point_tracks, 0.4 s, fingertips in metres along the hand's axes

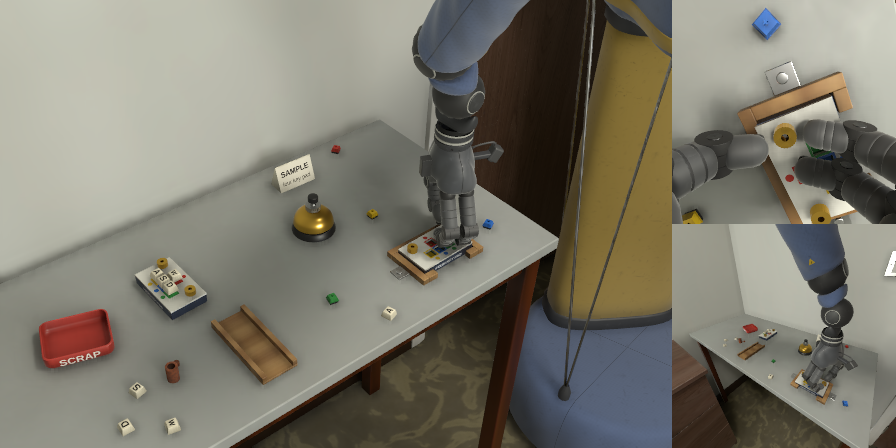R 181 8 1387, 0 76 65, 22 63 -75, 21, tips 0 -23 158, 15 23 160, -15 19 160. Camera 919, 0 -77 -64
0: (449.1, 170.2, 1.310)
1: (439.2, 220.2, 1.403)
2: (446.9, 235.9, 1.372)
3 thumb: (0.000, -0.023, 0.158)
4 index: (0.015, 0.023, 0.160)
5 middle: (-0.015, 0.019, 0.160)

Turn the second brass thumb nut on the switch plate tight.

0: (452.4, 172.0, 1.306)
1: (435.9, 225.7, 1.391)
2: (455.9, 234.3, 1.375)
3 thumb: (0.000, -0.021, 0.159)
4 index: (0.015, 0.019, 0.160)
